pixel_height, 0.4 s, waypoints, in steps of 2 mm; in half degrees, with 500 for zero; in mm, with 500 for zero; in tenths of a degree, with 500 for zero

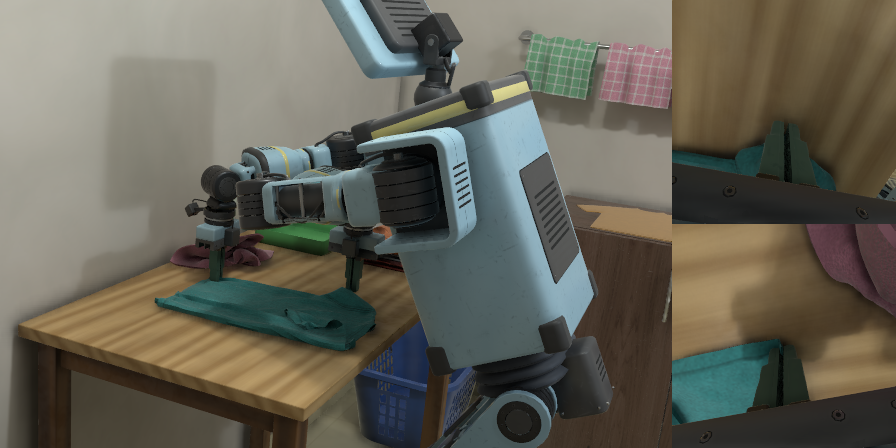R -213 647 1895, 0 100 0, 41 0 91, 2. L 88 633 1856, -1 100 0, 92 1 -40, 3. Base. Camera 1461, 2 26 97, 100 -8 0

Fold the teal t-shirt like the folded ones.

R215275406500501500499 L355282415500499500499 B500500500
